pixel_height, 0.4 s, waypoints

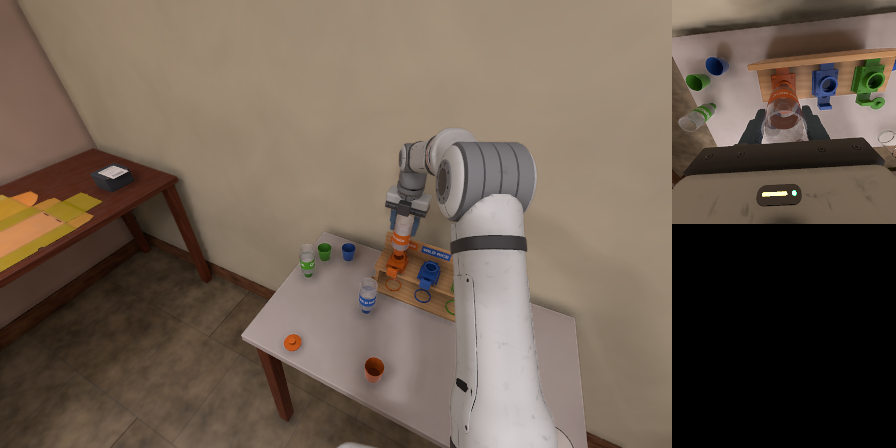R 195 582 664, 1 100 -1, 89 -1 -46, 51. Base. Camera 856, 0 65 76, 100 0 0

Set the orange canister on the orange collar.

R403228269500501501496 B499500500
